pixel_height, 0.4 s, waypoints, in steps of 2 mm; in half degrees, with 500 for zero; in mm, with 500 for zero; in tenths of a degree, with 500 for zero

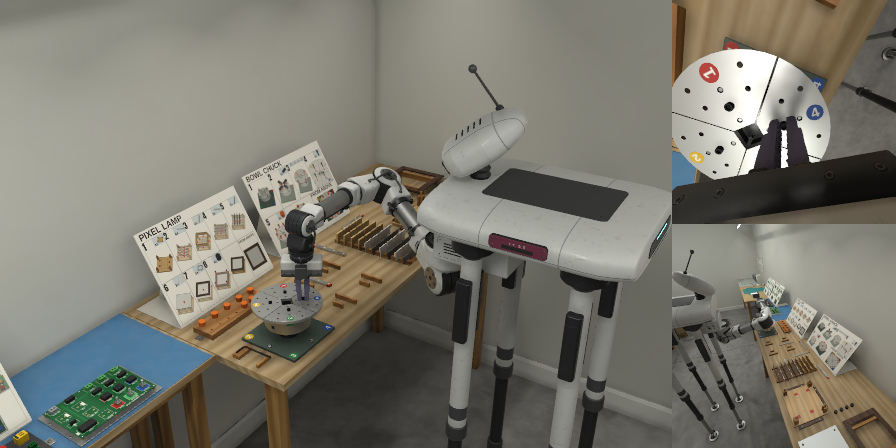R -113 1077 1719, 0 100 0, 100 0 -1, 8. Base. Camera 2063, -1 45 89, 100 2 0

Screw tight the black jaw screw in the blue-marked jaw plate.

R302294493500539500515
